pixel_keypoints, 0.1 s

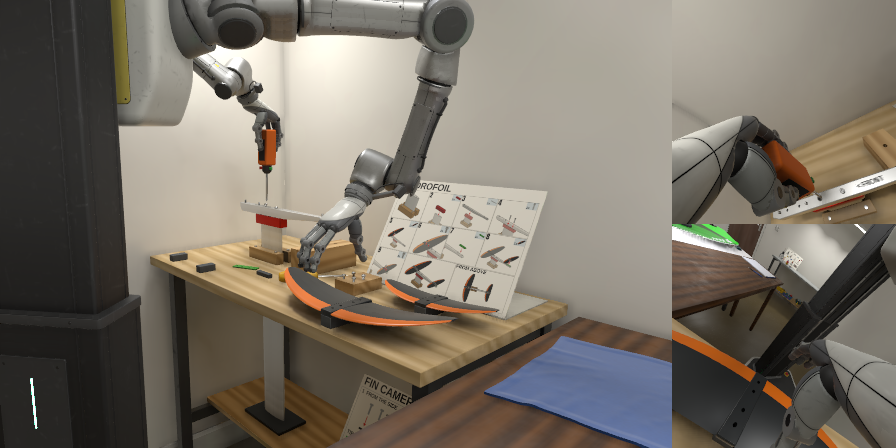R 8 89 1112, -3 99 15, -75 8 -66, 104, tips 6 -29 124, 25 130 123, 6 131 123, -11 131 119. L -209 -237 1597, -2 99 14, -61 10 -78, 36, tips 14 -24 134, 26 -76 135, 7 -77 136, -11 -68 131. Base. Camera 391, 0 -99 -17

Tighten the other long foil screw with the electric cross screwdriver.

R504478500t500500500i500501500m500501500r500500500 L430327503426386507434386499t504463487i497521494m498513496r500501500 B500500500
